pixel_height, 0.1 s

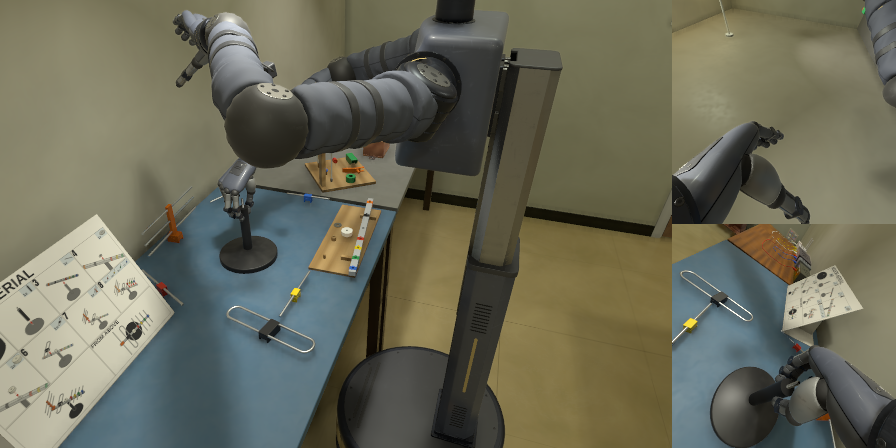R -239 653 1049, 0 100 1, -56 1 -83, 16, tips 14 30 124, 24 63 125, 6 61 125, -9 40 60, -21 40 54. L -299 247 976, -71 61 35, -2 48 -88, 96, tips 15 12 123, 21 -106 124, 4 -106 125, -13 -107 122, -28 -104 102. Camera 792, 0 55 84, 100 0 0

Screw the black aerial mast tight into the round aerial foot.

R242212139500538500485t503519494i498490497m500492497r500500499l500501498 L185058545500500500500i500500500m500500500
